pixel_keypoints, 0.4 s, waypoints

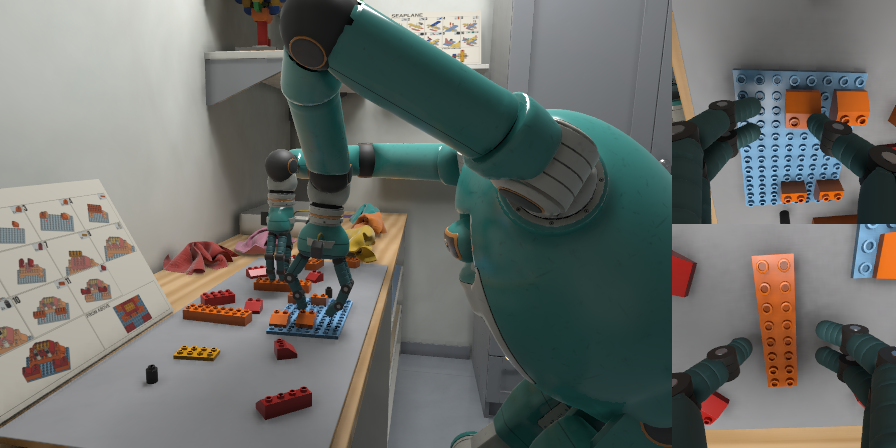R -123 104 1092, -2 99 15, -16 15 -98, 50, tips 0 -34 145, 12 33 147, -12 33 147. L -33 141 855, -10 98 19, -98 -13 15, 36, tips 0 27 146, 12 -26 146, -12 -26 147. Base. Camera 338, 1 -99 -16

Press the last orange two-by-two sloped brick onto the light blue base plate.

R445489500449562503441574497t500500500m500500500 L489533504466627503500636502t500499500i500501500m500501500
